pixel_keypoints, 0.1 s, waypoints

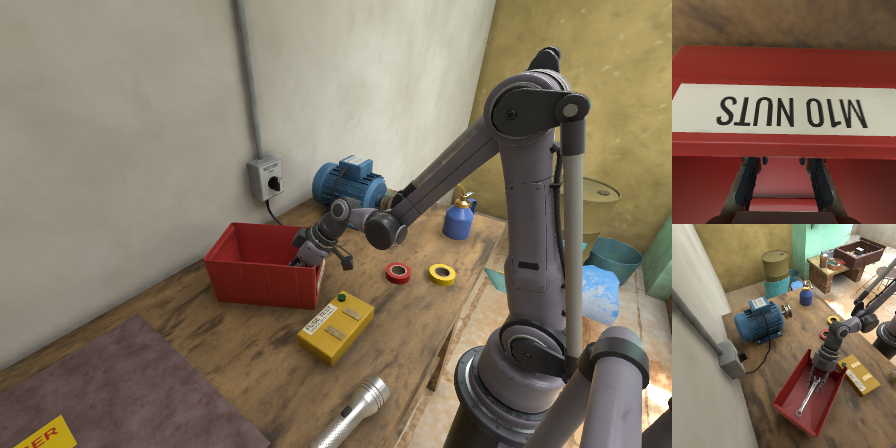R -117 127 743, -58 65 49, -11 53 -84, 24. Camera 528, 0 -85 -53

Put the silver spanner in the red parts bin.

R478531500453567504448589496
